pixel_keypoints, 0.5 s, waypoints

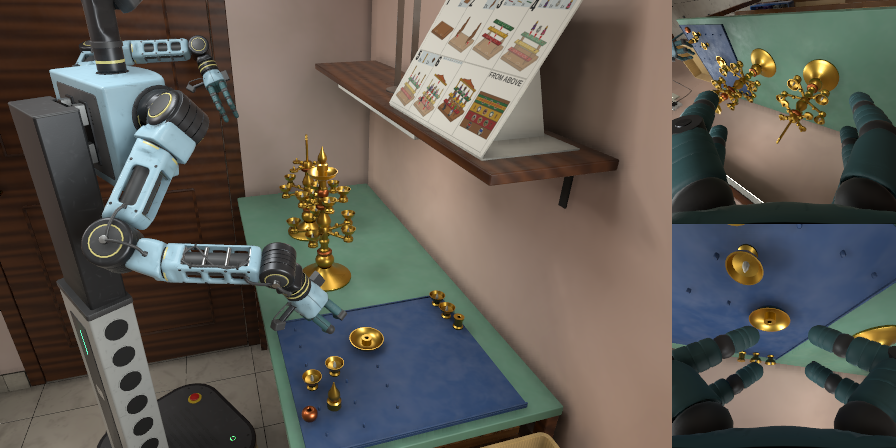R -24 209 1038, 38 59 71, -69 -32 65, 36, tips 19 -26 111, 19 26 111, -19 26 111, -19 -26 111. L -350 -366 1526, 41 91 -2, -7 5 100, 112, tips 19 66 131, 19 -66 131, -19 -66 131, -19 66 131. Base. Camera 782, -1 -89 -45

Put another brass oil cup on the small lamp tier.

R466654495500710478486685491t500500500i500500500m500500500r500500500 L377280500 B500500500
